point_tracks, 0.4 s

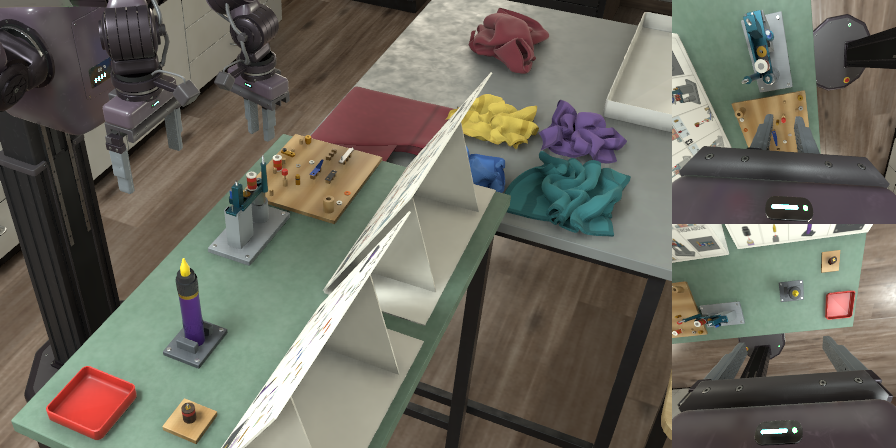R -271 -91 1243, -1 77 64, -44 57 -69, 110. L -140 -177 1588, 0 77 63, -76 -41 50, 30. Base. Camera 1047, 0 -77 -63
0: (138.7, 90.1, 1.167)
1: (175.7, 139.2, 1.288)
2: (123.0, 185.1, 1.198)
10: (256.4, 72.1, 1.512)
11: (250.7, 124.2, 1.601)
12: (269.9, 133.6, 1.576)
base: (0.000, 0.000, 0.000)

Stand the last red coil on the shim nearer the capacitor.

0: (138.5, 90.3, 1.167)
1: (175.5, 139.5, 1.288)
2: (122.8, 185.3, 1.198)
10: (268.2, 80.1, 1.606)
11: (260.7, 129.9, 1.692)
12: (281.7, 136.9, 1.672)
